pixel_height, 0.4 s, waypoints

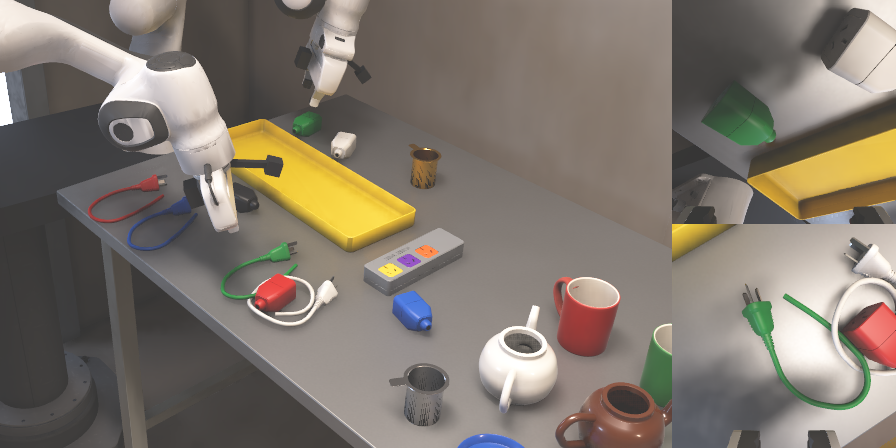R -138 758 1231, 30 95 3, 16 -2 -99, 28. L -20 743 1723, -32 95 -6, 18 0 -98, 80. Camera 861, 2 53 85, 100 -4 0

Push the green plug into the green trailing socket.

R259229068503462489500 L309097091494451513500
